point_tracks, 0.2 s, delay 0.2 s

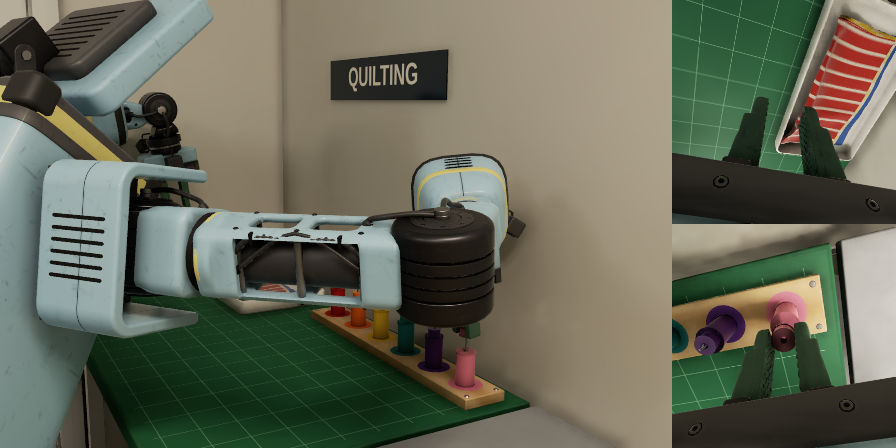R 185 145 1010, 11 97 24, 48 16 -86, 19. L -331 -33 1489, 14 95 26, 83 -26 49, 28. Base. Camera 418, 0 -99 -17
0: (458.9, 244.1, 0.982)
1: (456.2, 321.2, 1.027)
2: (473.7, 328.9, 0.994)
10: (165.3, 151.1, 1.458)
11: (187.6, 204.4, 1.501)
12: (166.2, 210.1, 1.478)
base: (0.000, 0.000, 0.000)

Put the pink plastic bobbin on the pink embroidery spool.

0: (458.9, 251.6, 0.984)
1: (457.2, 328.7, 1.027)
2: (472.5, 335.6, 0.998)
